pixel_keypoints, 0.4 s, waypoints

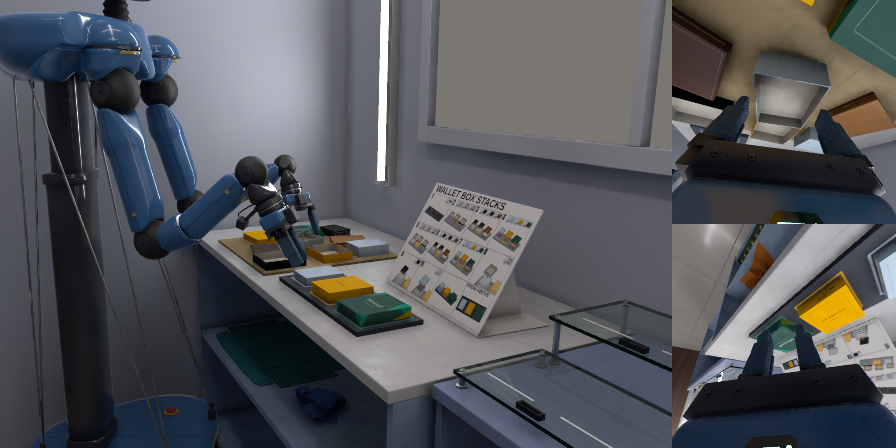R -87 79 1441, 47 88 10, 18 -21 96, 32. L -104 24 2004, 28 95 -13, 76 -13 63, 93. Base. Camera 513, 1 -98 -21

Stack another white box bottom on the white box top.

R437482500459554500464546500 L457462501482511503452520500 B500500500
